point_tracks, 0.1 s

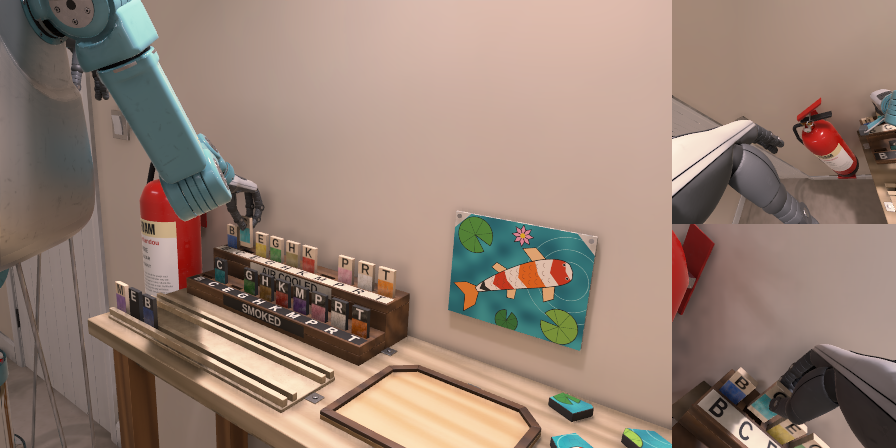R -211 -2 1299, 9 92 39, 63 -35 69, 4, tips 15 37 124, 20 56 125, 4 57 125. L -502 -262 1126, -3 97 26, -9 25 -96, 96, tips 15 12 123, 21 -106 124, 4 -106 125. Base. Camera 489, 3 -97 -26
0: (236.7, 173.3, 1.253)
1: (240.9, 224.0, 1.291)
2: (248.6, 220.4, 1.307)
3: (0.015, 0.037, 0.124)
4: (0.020, 0.056, 0.125)
5: (0.004, 0.057, 0.125)
10: (82.4, 31.5, 1.095)
11: (72.2, 94.7, 1.070)
12: (101.8, 93.1, 1.182)
13: (0.015, 0.012, 0.123)
14: (0.021, -0.106, 0.124)
15: (0.004, -0.106, 0.125)
base: (0.000, 0.000, 0.000)

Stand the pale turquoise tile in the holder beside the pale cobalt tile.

0: (236.6, 174.3, 1.252)
1: (241.7, 224.5, 1.292)
2: (248.0, 221.5, 1.306)
3: (0.017, 0.054, 0.118)
4: (0.020, 0.045, 0.121)
5: (0.004, 0.052, 0.123)
10: (82.4, 31.4, 1.095)
11: (72.2, 94.6, 1.070)
12: (101.8, 93.0, 1.182)
